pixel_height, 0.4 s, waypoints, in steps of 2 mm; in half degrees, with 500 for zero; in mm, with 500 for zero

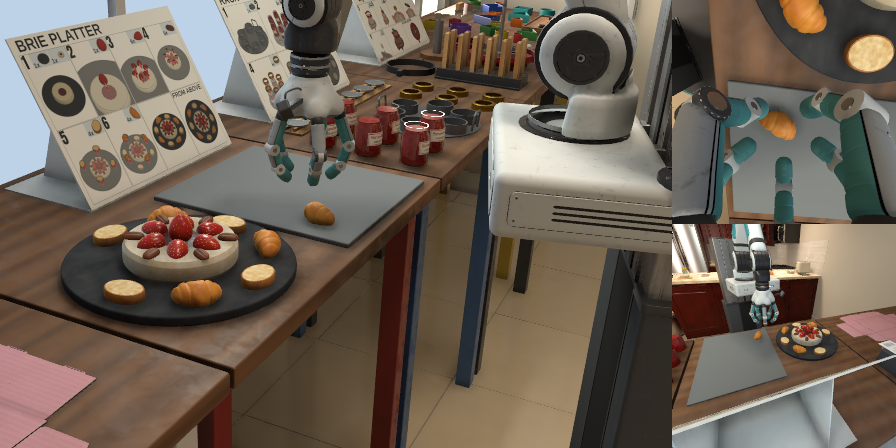R -25 443 1221, 0 100 -1, -30 1 95, 55, tips 0 -36 146, 34 -11 146, 21 29 146, -21 29 146, -34 -11 146. Camera 1413, 2 40 92, 100 -4 0

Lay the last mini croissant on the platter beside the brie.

R317165481501501500500t500501500i500500500m500500500r500499500l501500500
